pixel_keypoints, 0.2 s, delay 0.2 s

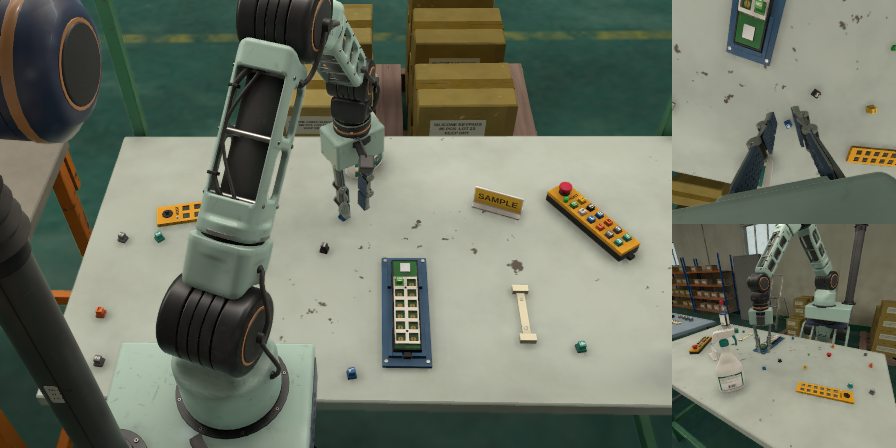R 33 -40 1401, 3 68 73, -86 40 -33, 29. Base. Camera 1085, -3 -68 -73

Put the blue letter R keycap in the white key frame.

R503390539514450538495469535 B500500500
